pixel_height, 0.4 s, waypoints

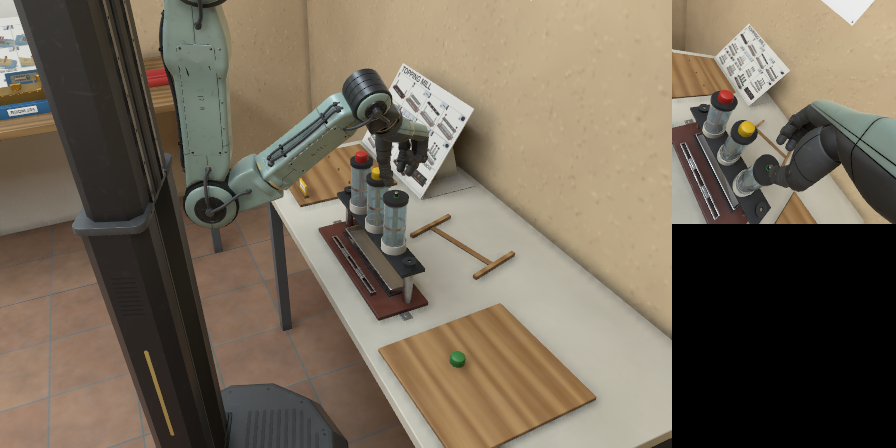R 119 587 1015, 3 100 5, 65 -6 76, 38, tips 20 28 149, 31 85 150, 8 85 149, -13 49 79. Base. Camera 898, -1 58 82, 100 2 0

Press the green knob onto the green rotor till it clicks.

R427230248499551500501t500500500i500500500r500500500 B500500500
